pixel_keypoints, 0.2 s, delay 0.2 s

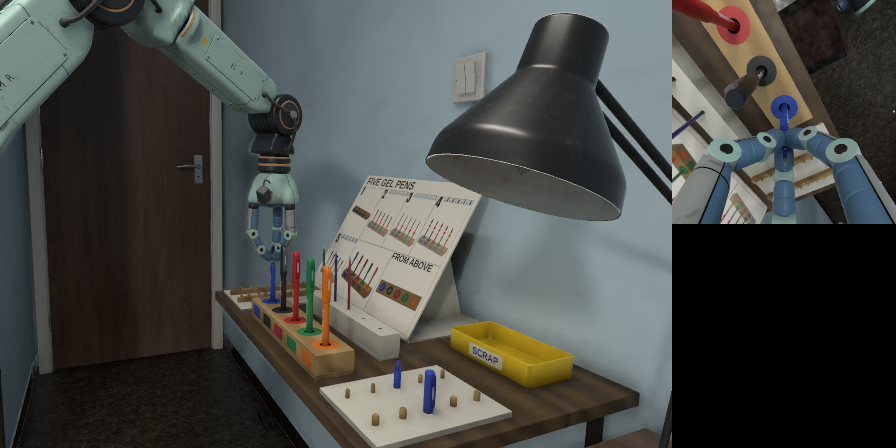R -117 54 942, -3 99 13, -83 -10 55, 1, tips 0 -7 146, 7 4 146, -8 5 147. Base. Camera 309, 2 -99 -13

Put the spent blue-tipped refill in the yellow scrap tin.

R440368486442467488436467485t500506497i493496496m507496496 B500500500
